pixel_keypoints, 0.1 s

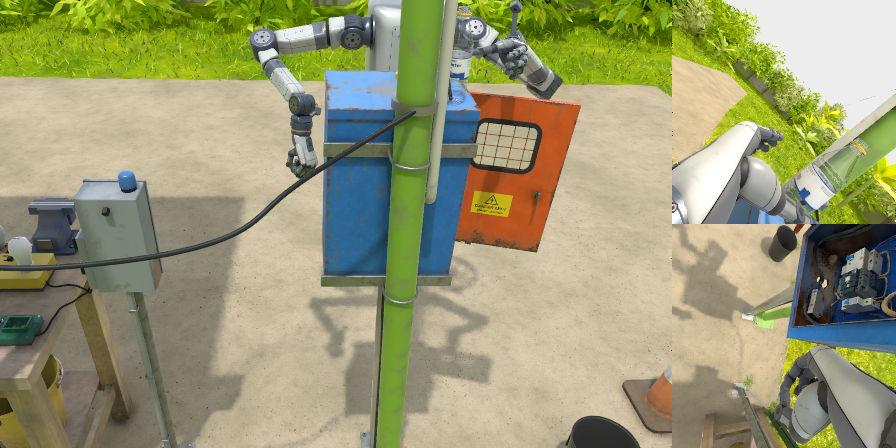R -132 -150 1689, -59 63 51, 70 71 -8, 0, tips 17 40 106, 19 51 107, 7 44 69, -10 41 61, -21 40 55. L 366 -395 1306, -84 29 -46, -54 -38 75, 96, tips 16 12 123, 21 -106 124, 4 -106 125, -12 -103 122, -28 -102 104. Camera 2029, 3 -82 -57

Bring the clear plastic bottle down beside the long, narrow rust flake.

R478384500453420500459431500t500502499i500498499m500500501r500499500l500500501 L685238498t499496501i500505501m500505500r500504500l500502501
